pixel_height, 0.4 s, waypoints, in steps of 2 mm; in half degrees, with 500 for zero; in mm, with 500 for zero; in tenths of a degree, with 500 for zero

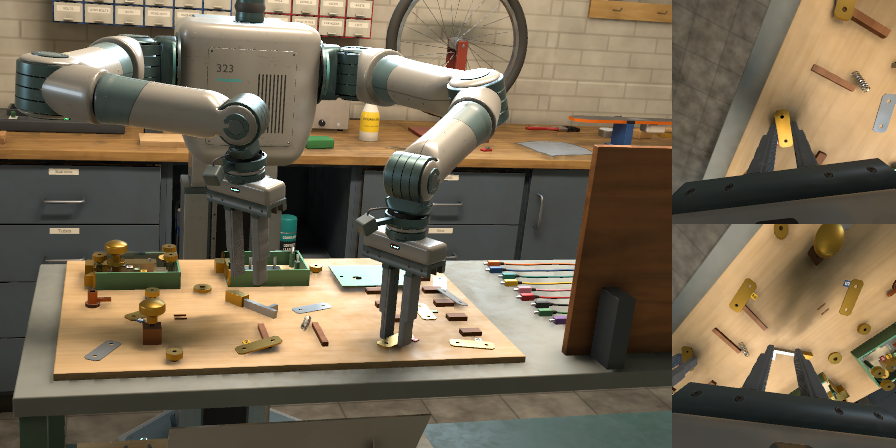R -106 510 1409, 7 99 10, -81 0 59, 38. L 138 573 1343, 0 100 0, -74 0 67, 25. Base. Camera 1481, 2 28 96, 100 -7 0

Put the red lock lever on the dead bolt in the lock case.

R260307477502549495500 L370290479500512500490 B500500500
